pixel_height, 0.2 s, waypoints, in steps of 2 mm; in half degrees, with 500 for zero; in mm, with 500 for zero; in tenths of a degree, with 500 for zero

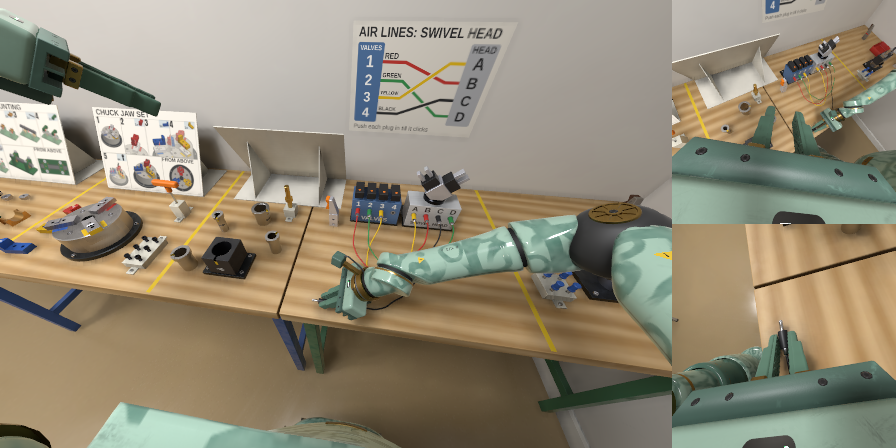R -25 530 256, -66 74 10, 16 0 99, 13. L -268 103 343, 57 65 50, 66 1 -75, 26. Base. Camera 1435, 0 71 70, 100 0 0

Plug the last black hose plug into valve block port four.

R324292472500500500488 L144101666 B500500500
